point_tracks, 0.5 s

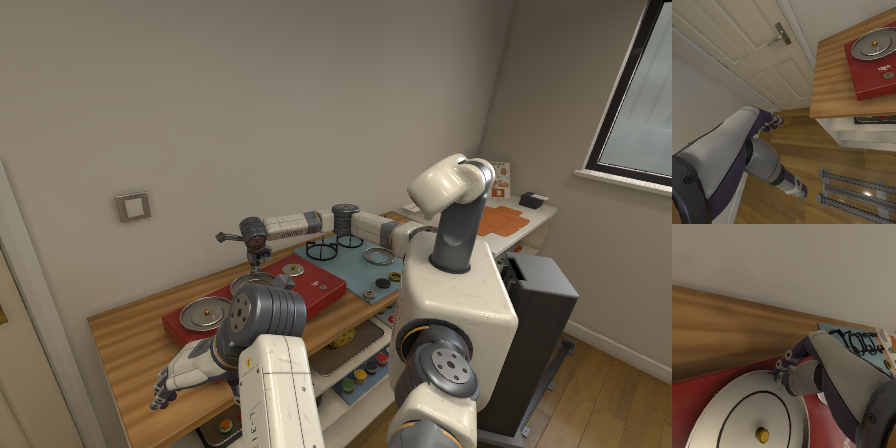R -283 166 1162, -4 93 37, -10 -37 92, 0, tips 15 39 124, 24 49 125, 6 51 125, -10 43 56, -22 42 51. L -192 263 502, -6 90 42, 97 15 -18, 96, tips 15 12 123, 21 -106 124, 4 -106 125, -13 -107 122, -28 -104 102. Base. Camera 754, 6 -90 -42
0: (253.0, 239.1, 1.118)
1: (254.3, 271.5, 1.152)
2: (255.1, 268.7, 1.171)
3: (0.015, 0.039, 0.124)
4: (0.024, 0.049, 0.125)
5: (0.006, 0.051, 0.125)
6: (-0.010, 0.043, 0.056)
7: (-0.022, 0.042, 0.051)
10: (200.7, 335.9, 0.451)
11: (244.5, 405.0, 0.492)
12: (175.6, 386.5, 0.513)
13: (0.015, 0.012, 0.123)
14: (0.021, -0.106, 0.124)
15: (0.004, -0.106, 0.125)
16: (-0.013, -0.107, 0.122)
17: (-0.028, -0.104, 0.102)
base: (0.000, 0.000, 0.000)

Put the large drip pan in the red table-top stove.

0: (253.0, 240.6, 1.120)
1: (254.4, 273.0, 1.155)
2: (255.1, 270.1, 1.173)
3: (0.016, 0.048, 0.121)
4: (0.023, 0.045, 0.124)
5: (0.006, 0.048, 0.123)
7: (-0.021, 0.041, 0.051)
10: (200.5, 336.1, 0.451)
11: (244.4, 405.2, 0.492)
12: (175.4, 386.7, 0.512)
